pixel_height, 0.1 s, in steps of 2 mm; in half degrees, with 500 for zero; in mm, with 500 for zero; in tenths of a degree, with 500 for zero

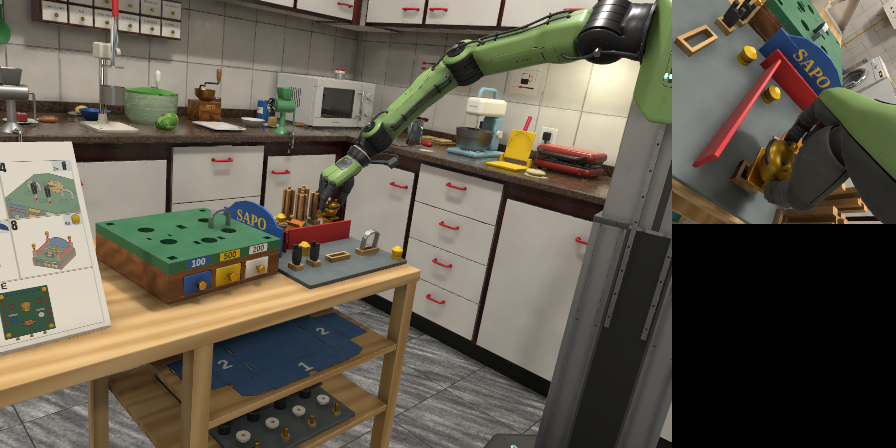R 24 345 1333, -19 97 17, -72 -2 -69, 20, tips 15 22 124, 17 71 125, 7 43 64, -10 41 57. Base. Camera 1225, 3 28 96, 99 -12 0

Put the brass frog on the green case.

R330196454500500500485t503533489i503466487m500501498r500500500 B500500500
